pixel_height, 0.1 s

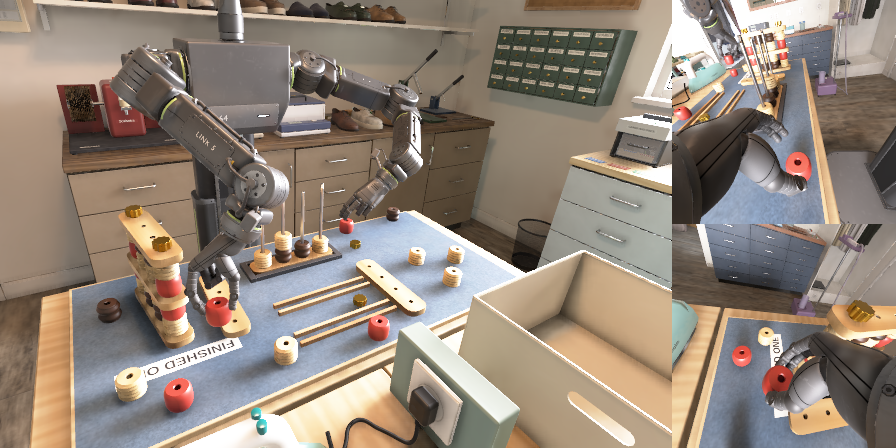R -168 400 493, 17 92 -35, -98 17 -2, 31, tips 12 15 104, 21 58 105, 5 60 105, -8 35 47, -18 35 43. L 65 447 976, -41 87 28, 57 0 82, 57, tips 13 -4 104, 20 -74 105, 5 -74 105, -9 -34 55, -18 -33 50. Base. Camera 526, 2 45 89, 100 -5 0

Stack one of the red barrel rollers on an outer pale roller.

R215304127500500500485t501521495i498489497m501490497r500500500l500500500 L350212075500500500497t500497500i500502500m500502500r500500499l501500499 B500500500
